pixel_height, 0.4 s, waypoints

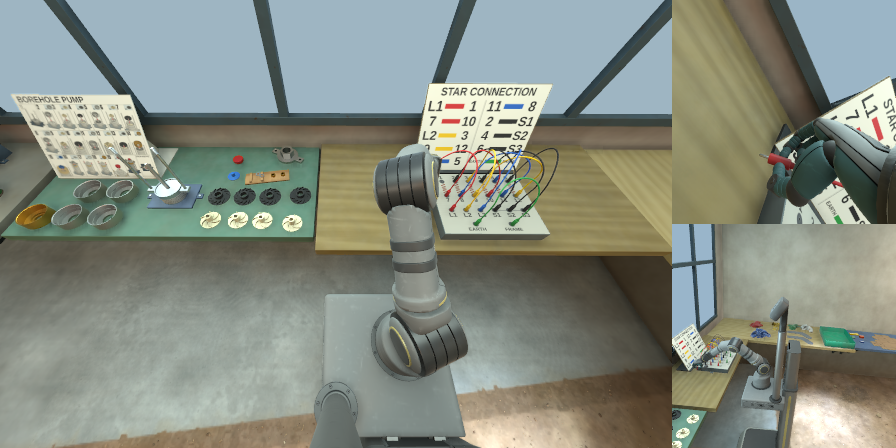R 289 598 594, 26 95 15, 1 -16 99, 2, tips 15 28 90, 16 46 92, 5 38 53. Base. Head 0 57. Camera 663, 0 84 54, 100 0 0

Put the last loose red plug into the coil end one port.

R434171080489530464498t502513494i502487491m500500500 B500500500 E499500
